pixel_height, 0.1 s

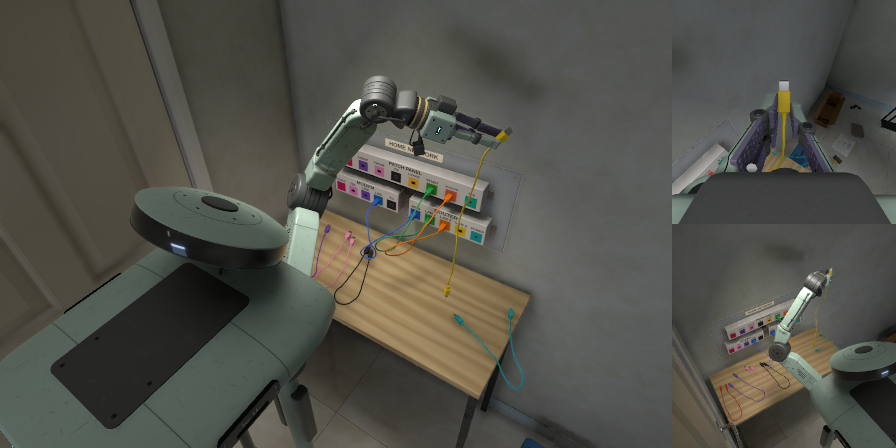R 287 477 806, 93 37 -6, -7 0 -100, 15. Base. Camera 1123, -4 65 76, 100 6 0

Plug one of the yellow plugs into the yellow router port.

R489138646500500500485 B500500500
